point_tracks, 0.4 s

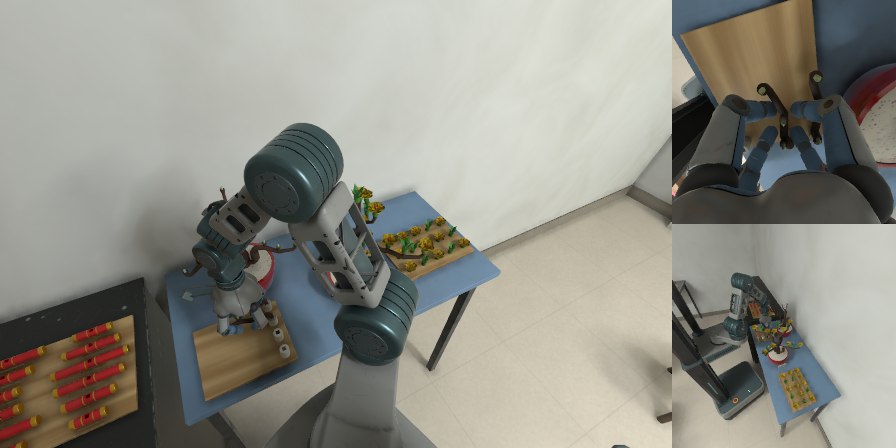R -218 232 789, 0 72 69, 53 -59 61, 32, tips 0 -25 157, 25 0 158, 0 26 158, -26 0 157. Base. Head -45 44. Camera 789, 0 -72 -69
0: (234.2, 290.0, 0.706)
1: (237.3, 327.1, 0.773)
2: (252.3, 310.6, 0.805)
3: (0.000, -0.025, 0.157)
4: (0.025, 0.000, 0.158)
5: (0.000, 0.026, 0.158)
6: (-0.026, 0.000, 0.157)
base: (0.000, 0.000, 0.000)
head: (-0.787, 0.767)

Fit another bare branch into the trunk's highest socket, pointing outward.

0: (234.6, 289.9, 0.706)
1: (238.9, 325.4, 0.776)
2: (251.1, 312.1, 0.802)
3: (0.000, -0.020, 0.157)
4: (0.020, 0.000, 0.158)
5: (0.000, 0.021, 0.158)
6: (-0.021, 0.000, 0.157)
